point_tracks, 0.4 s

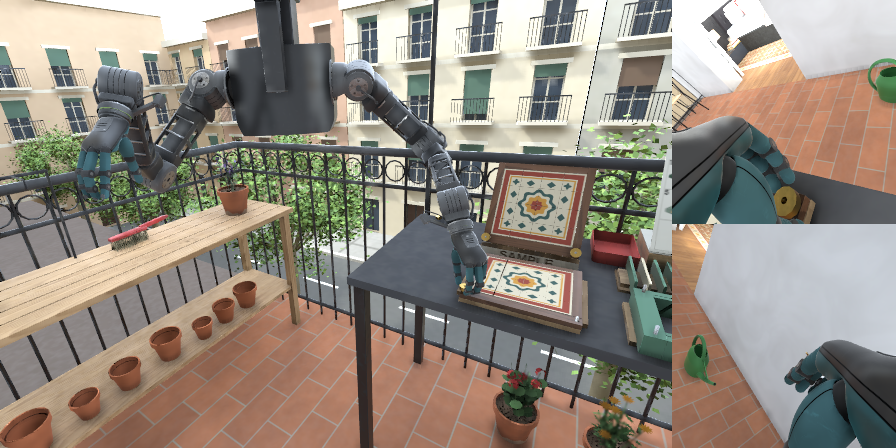R -451 -82 712, 6 93 36, -8 37 -93, 96, tips 15 -12 123, 21 106 124, 4 106 125, -13 107 122. L 333 159 882, 6 93 37, -22 -35 91, 34, tips 15 -22 124, 24 -71 125, 6 -71 125, -10 -40 66. Base. Camera 533, -6 -93 -36
0: (103.0, 124.9, 0.669)
1: (137.6, 177.3, 0.766)
2: (100.4, 191.8, 0.659)
3: (0.015, -0.012, 0.123)
4: (0.021, 0.106, 0.124)
5: (0.004, 0.106, 0.125)
6: (-0.013, 0.107, 0.122)
10: (467.0, 242.4, 0.837)
11: (457.3, 279.1, 0.906)
12: (469.1, 289.8, 0.857)
13: (0.015, -0.022, 0.124)
14: (0.024, -0.071, 0.125)
15: (0.006, -0.071, 0.125)
16: (-0.010, -0.040, 0.066)
base: (0.000, 0.000, 0.000)

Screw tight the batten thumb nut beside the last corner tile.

0: (102.7, 124.8, 0.669)
1: (137.4, 177.3, 0.766)
2: (100.2, 191.8, 0.659)
10: (467.8, 243.3, 0.835)
11: (452.9, 283.3, 0.891)
12: (474.9, 287.1, 0.869)
13: (0.015, -0.023, 0.124)
